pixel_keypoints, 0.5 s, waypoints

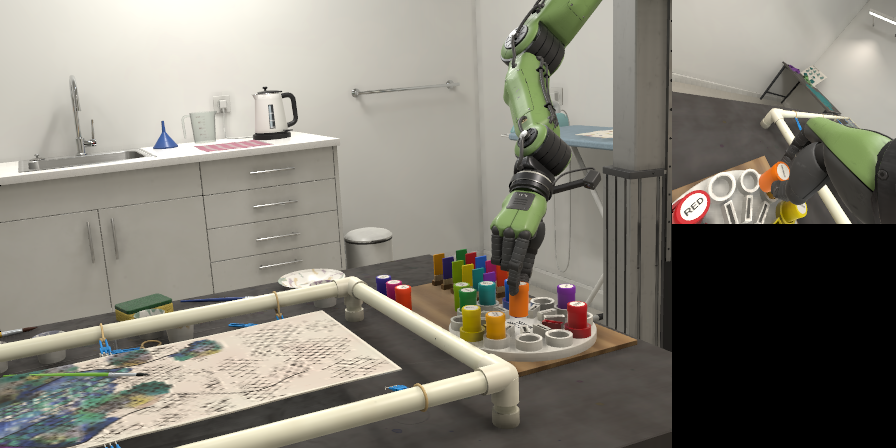R 269 89 1117, -7 99 12, -53 7 -85, 13, tips 15 27 124, 15 66 125, 6 45 63, -10 43 56. Base. Camera 450, -7 -98 -21

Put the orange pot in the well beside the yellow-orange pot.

R697496483692614483686618493t500512497i501488497m500500500r500500500 B500500500
